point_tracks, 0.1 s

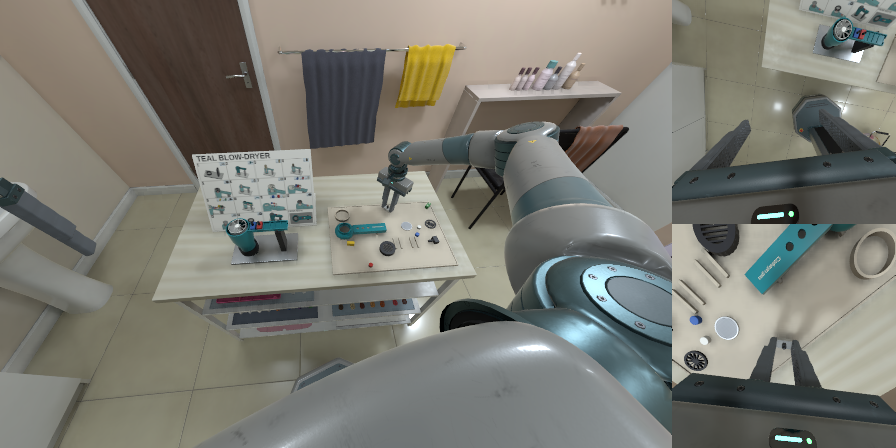R 222 -74 957, 0 62 79, -70 -56 44, 28. L -466 58 342, 0 62 79, 91 -32 25, 128. Base. Head -24 52. Camera 1581, 0 -61 -79
0: (392.6, 184.6, 0.862)
1: (391.5, 208.7, 0.946)
2: (382.5, 202.8, 0.967)
10: (-86.5, 208.2, 0.247)
11: (87.7, 244.1, 0.360)
12: (-34.2, 279.2, 0.324)
base: (0.000, 0.000, 0.000)
head: (-0.416, 0.905)

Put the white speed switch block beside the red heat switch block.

0: (392.7, 179.3, 0.838)
1: (388.8, 202.8, 0.928)
2: (384.9, 200.2, 0.937)
10: (-86.9, 208.3, 0.247)
11: (87.6, 244.1, 0.360)
12: (-34.4, 279.3, 0.323)
